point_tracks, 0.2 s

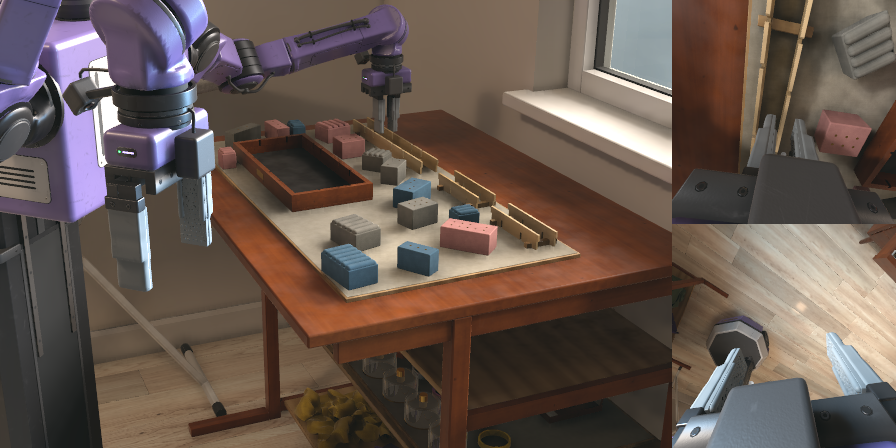R -150 25 904, 1 93 37, -38 35 -86, 94. L 105 -208 2156, 1 93 37, -92 15 -37, 20. Base. Camera 679, -1 -93 -37
0: (155.9, 120.8, 0.859)
1: (197.3, 228.5, 0.953)
2: (130.6, 276.5, 0.855)
10: (385.5, 68.9, 2.111)
11: (376.2, 125.8, 2.149)
12: (393.3, 123.6, 2.163)
base: (0.000, 0.000, 0.000)

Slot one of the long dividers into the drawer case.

0: (156.3, 120.9, 0.859)
1: (197.6, 228.6, 0.953)
2: (131.0, 276.6, 0.855)
10: (385.7, 74.6, 2.117)
11: (376.5, 131.2, 2.154)
12: (393.5, 129.0, 2.169)
